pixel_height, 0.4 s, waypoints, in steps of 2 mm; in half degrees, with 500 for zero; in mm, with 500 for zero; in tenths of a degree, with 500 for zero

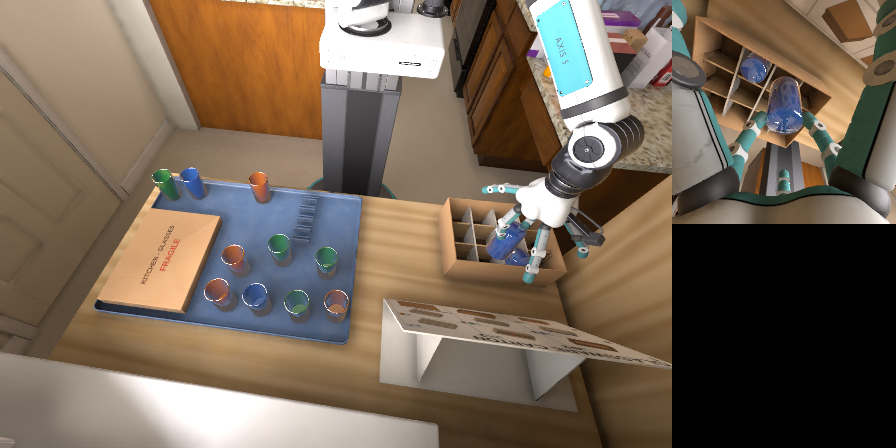R 407 553 358, 0 100 0, -86 0 51, 158, tips 0 -118 127, 111 -36 129, 18 26 153, -69 95 129, -29 -10 153. Base. Camera 1552, 1 83 56, 100 -2 0

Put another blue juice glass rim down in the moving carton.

R516230497501500501500t500500500i500500500m497497499r500501499l505503498 B500500500
